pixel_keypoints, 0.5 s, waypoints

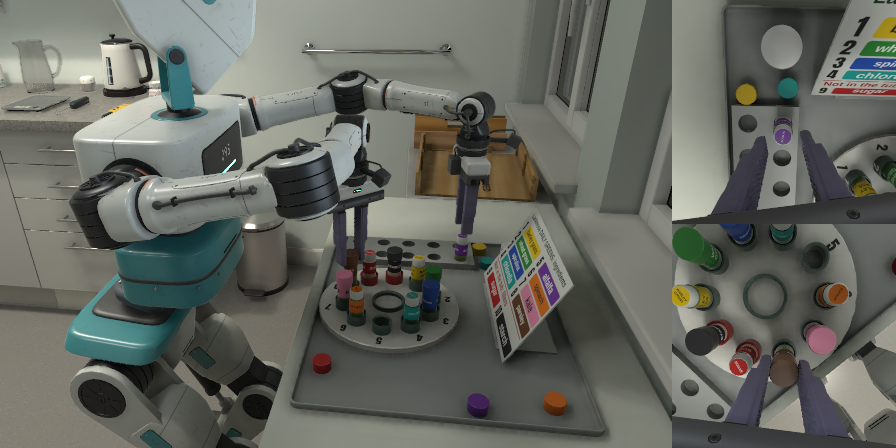R 29 65 1088, 2 90 44, -85 25 -47, 32. L 286 -1 1198, 1 90 44, 3 44 -90, 41. Base. Camera 642, -1 -90 -44

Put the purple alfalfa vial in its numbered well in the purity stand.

R513476506518553499510557513 L629445513627527513622509512 B500500500
